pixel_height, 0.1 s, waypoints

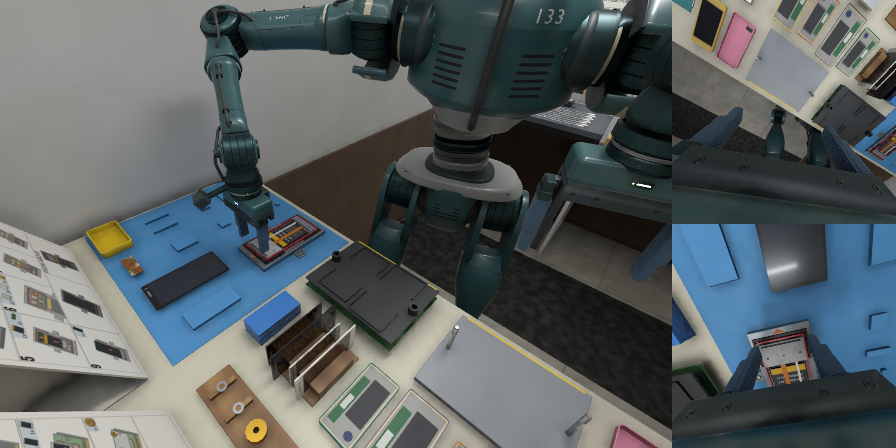R -166 481 546, 0 100 0, -72 0 69, 65. L 297 260 283, 0 100 0, -92 0 40, 110. Base. Camera 532, 2 62 78, 100 -3 0

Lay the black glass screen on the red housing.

R206252054499499500521 L579252272500500500500 B500500500
